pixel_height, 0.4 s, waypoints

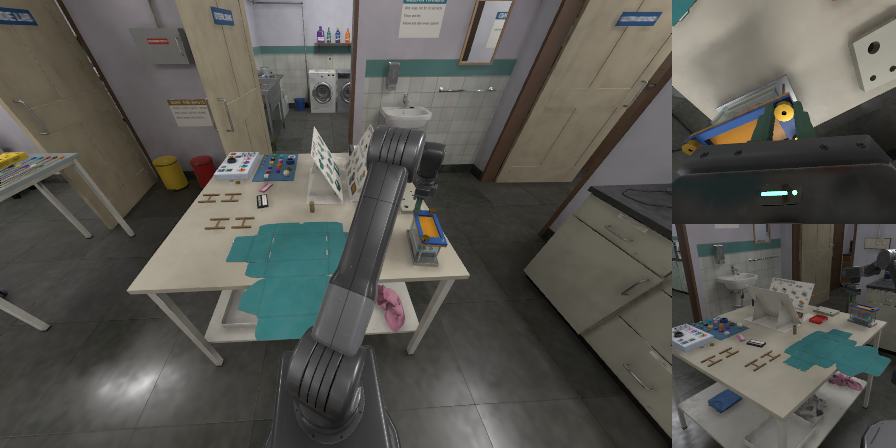R 324 530 723, 0 100 1, 42 -1 91, 25. Base. Head -4 40. Camera 674, 0 65 76, 100 0 0

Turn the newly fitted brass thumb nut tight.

R416208144500611500476 B500500500 E501500
